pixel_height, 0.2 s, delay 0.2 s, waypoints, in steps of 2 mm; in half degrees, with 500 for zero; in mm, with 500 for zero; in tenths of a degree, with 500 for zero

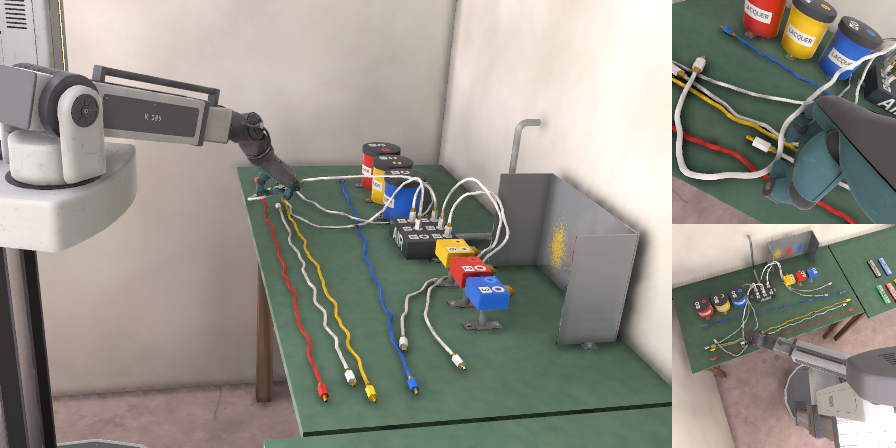R -117 676 1801, -18 96 23, 97 13 21, 11, tips 18 27 104, 18 69 105, 6 36 86, -9 32 78, -18 32 70. Base. Camera 1518, 2 38 93, 100 -5 0

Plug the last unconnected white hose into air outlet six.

R274197421499499500490t500508498i501491497m500499497r500499496l501499498 B500499500
